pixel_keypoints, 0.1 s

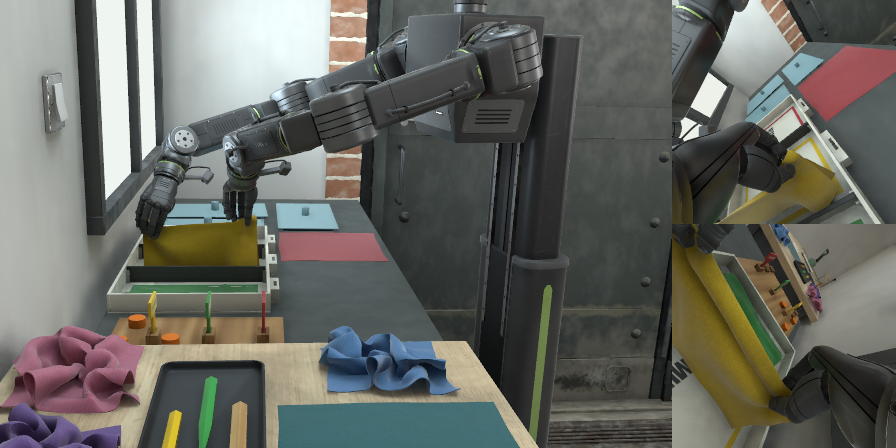R -373 20 1495, -33 92 19, 7 23 -97, 0, tips 14 29 104, 17 40 105, 4 39 106, -10 39 102, -23 40 92. L -186 -5 1509, -5 96 26, 22 26 -94, 0, tips 16 -39 102, 17 -52 104, 4 -41 107, -11 -42 103, -23 -43 92. Base. Camera 501, 3 -97 -25

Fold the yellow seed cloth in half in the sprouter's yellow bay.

R335432500319511500317515500t500514496i500490496m499495498r500500500l500500500 L412409500412496500411492500t498493497i501503499m500507497r500500499l500499500 B500500500
